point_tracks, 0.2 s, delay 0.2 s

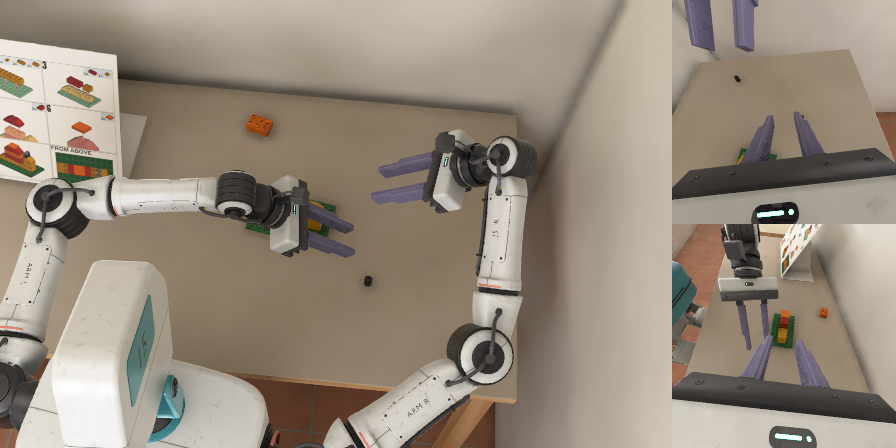R 83 -69 1478, -72 12 69, 26 -86 43, 42. L 17 29 1557, 70 30 65, 2 90 -44, 38. Base. Camera 1520, 2 -44 -90
0: (438.1, 172.0, 1.396)
1: (378.4, 198.8, 1.465)
2: (387.0, 168.4, 1.491)
10: (296.9, 218.6, 1.479)
11: (345.0, 253.1, 1.545)
12: (344.1, 224.5, 1.570)
base: (0.000, 0.000, 0.000)

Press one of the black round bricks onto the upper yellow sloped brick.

0: (438.0, 172.0, 1.396)
1: (378.4, 198.8, 1.465)
2: (387.0, 168.5, 1.492)
10: (322.1, 254.8, 1.498)
11: (370.6, 282.2, 1.566)
12: (365.9, 253.8, 1.591)
